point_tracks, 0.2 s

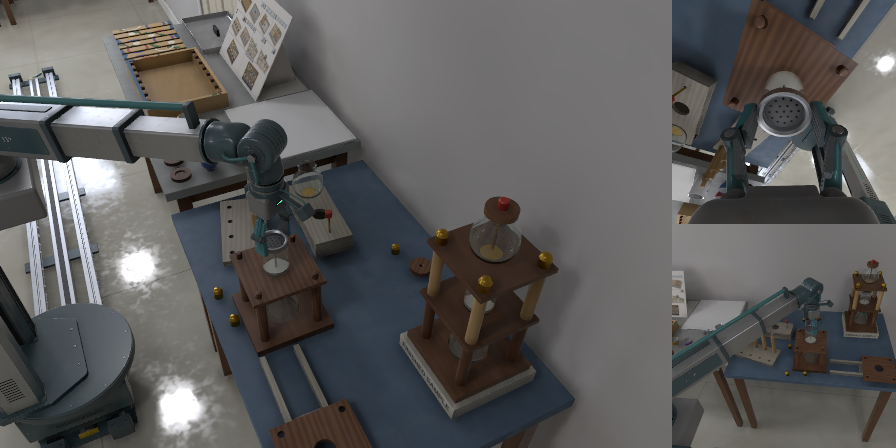R -127 32 1133, 1 75 67, -57 55 -61, 58. Camera 1011, -1 -75 -67
0: (267.1, 192.3, 1.053)
1: (284.5, 228.0, 1.156)
2: (259.9, 249.9, 1.109)

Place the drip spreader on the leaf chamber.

0: (267.6, 192.8, 1.053)
1: (286.8, 226.7, 1.161)
2: (258.4, 252.0, 1.106)
